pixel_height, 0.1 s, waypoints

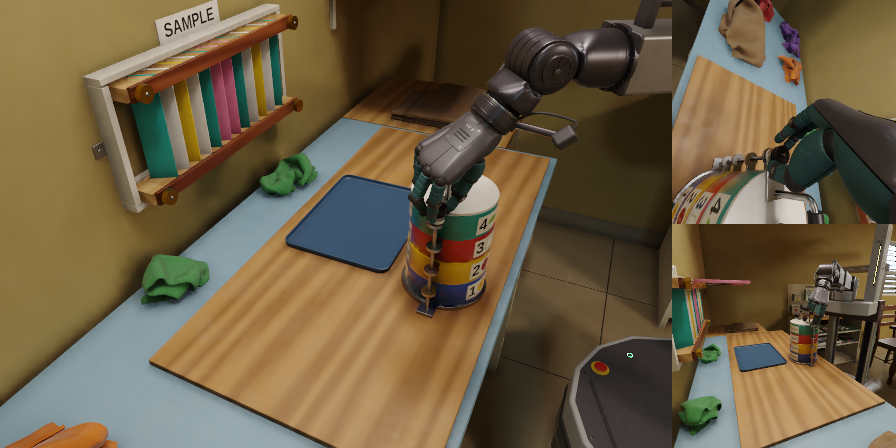R 138 416 617, -11 97 22, -86 2 -51, 25, tips 16 27 122, 24 67 123, 6 67 123, -9 30 75, -17 32 67. Base. Camera 640, -1 58 81, 100 2 0

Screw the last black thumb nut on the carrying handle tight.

R437207225499465501493t500507498i499497499m500497499r500501501l500500503 B500500500
